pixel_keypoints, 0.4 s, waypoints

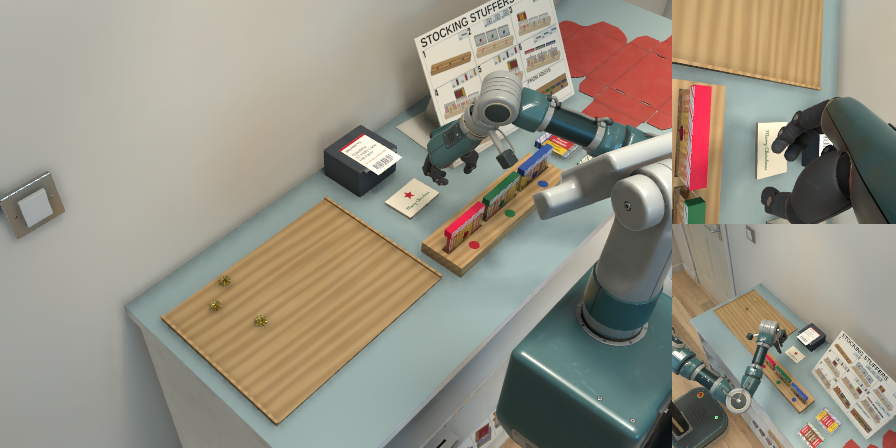R 230 -99 1457, 25 36 90, -95 28 15, 33, tips 15 23 124, 24 70 126, 7 71 125, -10 40 66, -21 39 60. Base. Camera 1149, -2 -69 -73

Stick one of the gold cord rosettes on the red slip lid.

R567436474573435488551452482t500500500r500500500l500500500 B500500500
